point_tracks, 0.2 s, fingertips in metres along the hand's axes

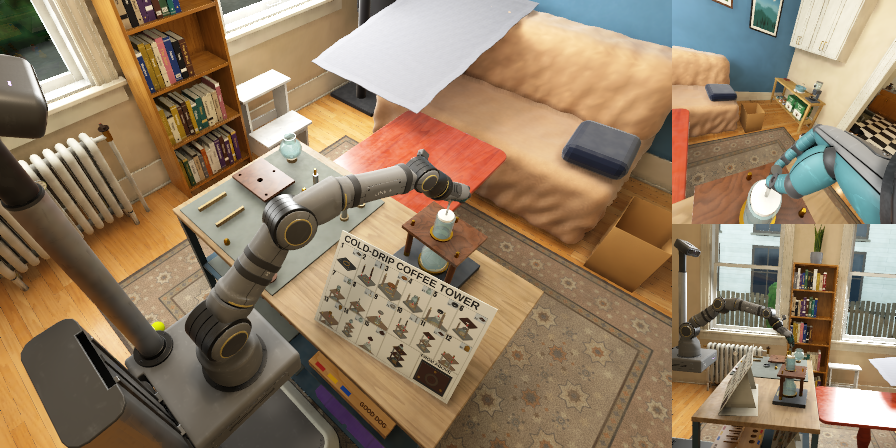R 305 -67 1040, 7 24 97, 99 9 -9, 4, tips 13 27 105, 14 49 106, 5 38 54. Base. Camera 1063, -1 -66 -75
0: (461.6, 182.5, 0.923)
1: (446.0, 197.4, 1.041)
2: (455.2, 198.1, 1.038)
3 thumb: (0.013, 0.027, 0.105)
4 index: (0.014, 0.049, 0.106)
5 middle: (0.005, 0.038, 0.054)
base: (0.000, 0.000, 0.000)

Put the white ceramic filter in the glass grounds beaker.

0: (460.8, 184.8, 0.930)
1: (446.1, 199.4, 1.047)
2: (453.7, 200.1, 1.045)
3 thumb: (0.015, 0.036, 0.103)
4 index: (0.015, 0.041, 0.103)
